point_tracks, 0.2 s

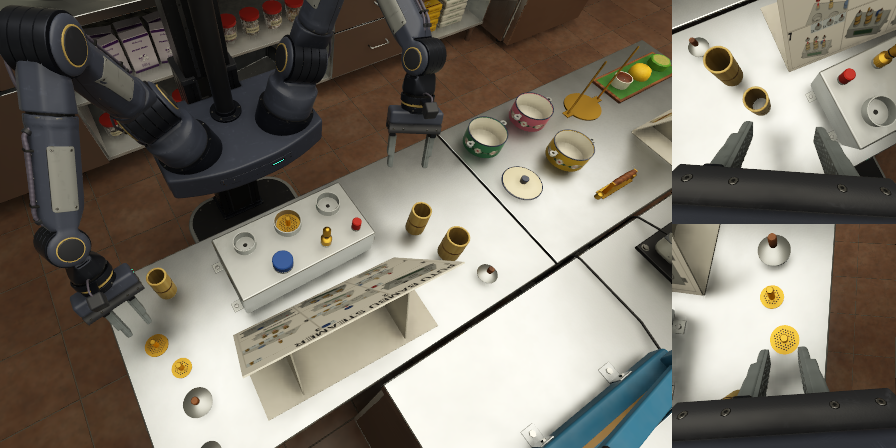R -401 200 825, 25 75 61, -75 55 -37, 31. L 163 -142 934, -5 84 54, -100 -2 -6, 69. Base. Camera 918, 6 -51 -86
0: (99.0, 283.4, 0.752)
1: (146.8, 314.8, 0.835)
2: (123.3, 331.0, 0.816)
10: (414.8, 107.8, 0.869)
11: (387.4, 159.6, 0.931)
12: (425.9, 160.9, 0.936)
base: (0.000, 0.000, 0.000)

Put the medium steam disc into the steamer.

0: (99.4, 283.4, 0.752)
1: (147.1, 314.8, 0.835)
2: (123.7, 331.0, 0.816)
10: (422.7, 105.4, 0.873)
11: (395.2, 157.5, 0.934)
12: (433.5, 158.4, 0.940)
